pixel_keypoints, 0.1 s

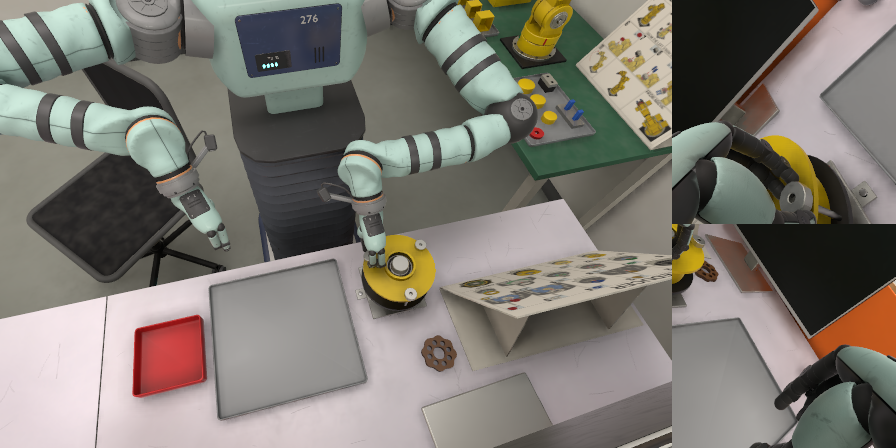R -211 24 664, -1 51 86, 55 72 -42, 20, tips 13 17 104, 13 62 106, 6 37 62. L 69 65 767, 0 50 86, -35 -81 47, 21, tips 13 -23 104, 18 -58 105, 4 -56 105. Base. Camera 832, 1 -50 -86

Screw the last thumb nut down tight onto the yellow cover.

R363463500378505502389532498t500500500i500500500m500500500 L537502501530537496534552506t501489496i500511497m500504498 B500500500
